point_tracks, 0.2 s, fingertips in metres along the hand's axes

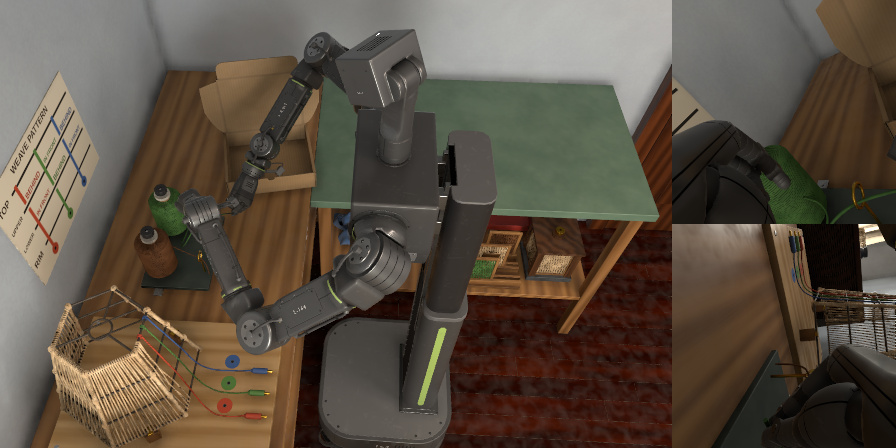R -284 -37 1633, -58 56 59, 2 73 -68, 0, tips 13 35 106, 13 46 106, 5 37 57, -8 35 50, -18 34 46. L -349 -33 1495, -3 39 92, 59 75 -30, 22, tips 13 -15 105, 12 -64 106, 6 -37 62, -8 -33 55, -18 -33 50. Base. Camera 1358, 0 -61 -79
0: (255.2, 184.2, 1.562)
1: (233.9, 207.4, 1.639)
2: (233.2, 212.5, 1.626)
3 thumb: (0.013, 0.035, 0.106)
4 index: (0.013, 0.046, 0.106)
5 middle: (0.005, 0.037, 0.057)
6 ring: (-0.008, 0.035, 0.050)
7 little: (-0.018, 0.034, 0.046)
10: (189.3, 189.4, 1.384)
11: (203.1, 216.2, 1.489)
12: (194.4, 203.9, 1.501)
13 thumb: (0.013, -0.015, 0.105)
14 index: (0.012, -0.064, 0.106)
15 middle: (0.006, -0.037, 0.062)
16 ring: (-0.008, -0.033, 0.055)
17 little: (-0.018, -0.033, 0.050)
base: (0.000, 0.000, 0.000)

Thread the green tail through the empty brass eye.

0: (268.7, 184.1, 1.577)
1: (247.0, 207.8, 1.653)
2: (246.5, 212.8, 1.639)
3 thumb: (0.014, 0.045, 0.103)
4 index: (0.015, 0.036, 0.103)
5 middle: (0.005, 0.037, 0.056)
10: (187.2, 198.5, 1.338)
11: (203.0, 227.1, 1.440)
12: (191.9, 211.2, 1.456)
13 thumb: (0.013, -0.008, 0.105)
14 index: (0.012, -0.071, 0.106)
17 little: (-0.018, -0.033, 0.051)
